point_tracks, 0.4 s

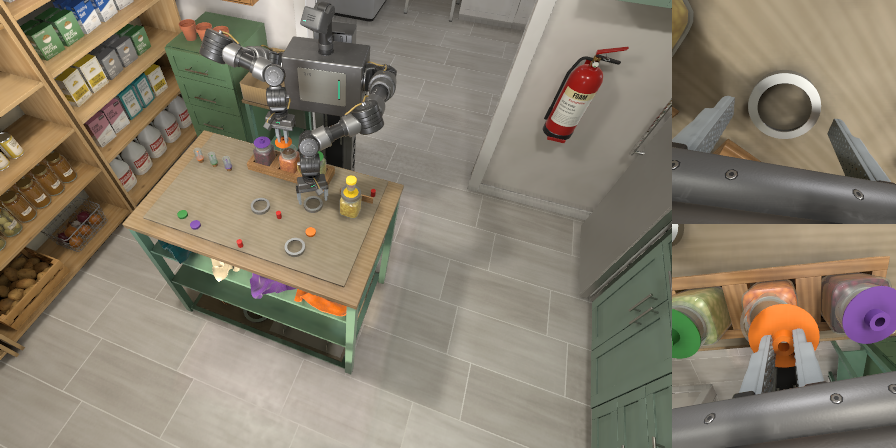R -222 -355 1688, 1 60 80, -97 -18 15, 20. L -96 -104 1676, 0 60 80, -98 16 -11, 98. Base. Camera 1341, -1 -59 -80
0: (278.7, 115.1, 1.592)
1: (286.6, 139.1, 1.685)
2: (277.6, 137.6, 1.691)
10: (310.4, 178.2, 1.580)
11: (297.9, 200.1, 1.670)
12: (325.9, 195.9, 1.683)
base: (0.000, 0.000, 0.000)

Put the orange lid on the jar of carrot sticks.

0: (281.9, 118.5, 1.600)
1: (289.2, 142.1, 1.693)
2: (281.1, 140.8, 1.698)
10: (310.4, 178.3, 1.580)
11: (297.9, 200.2, 1.670)
12: (325.8, 195.9, 1.683)
